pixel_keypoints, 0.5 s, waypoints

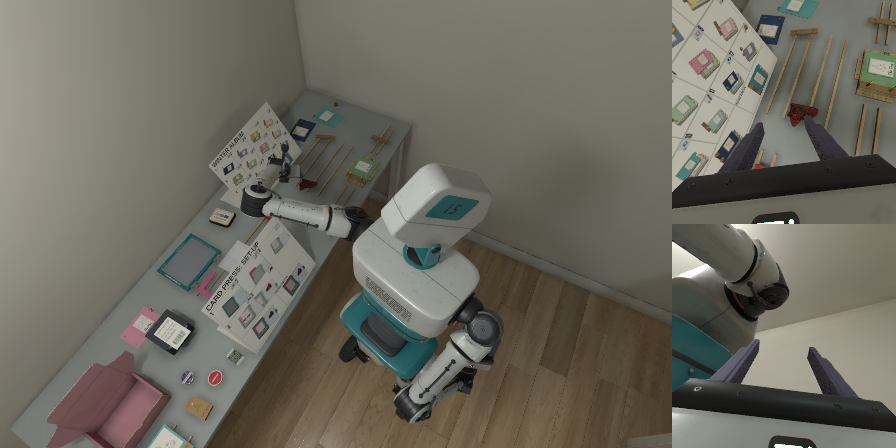R 455 319 1229, 11 -83 -54, 99 14 -2, 90. L -195 -208 1741, 9 2 100, 100 3 -9, 75. Base. Camera 1487, -6 -53 -85

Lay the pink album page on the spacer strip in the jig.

R634691501 L449421500465428500444427500 B456499551
